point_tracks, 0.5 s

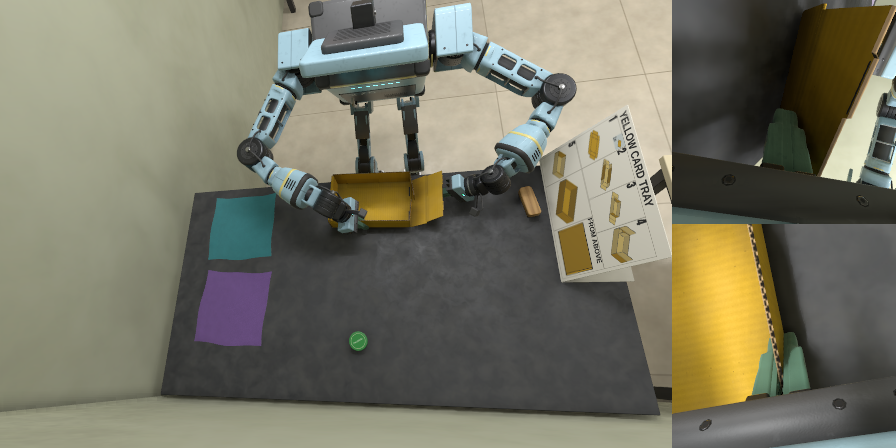R 100 5 1309, 61 31 73, -7 94 -34, 2. L 325 -94 1273, -76 19 62, -65 -31 -70, 0. Base. Camera 2036, -21 -35 -91
0: (343.2, 212.8, 1.221)
1: (364.0, 221.3, 1.312)
2: (363.7, 227.4, 1.305)
10: (466.3, 186.1, 1.198)
11: (430.1, 193.8, 1.266)
12: (432.9, 196.0, 1.280)
base: (0.000, 0.000, 0.000)

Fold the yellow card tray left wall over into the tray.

0: (343.6, 214.0, 1.231)
1: (364.2, 222.8, 1.322)
2: (363.9, 228.2, 1.315)
10: (457.8, 185.8, 1.197)
11: (422.0, 193.4, 1.264)
12: (424.9, 195.5, 1.278)
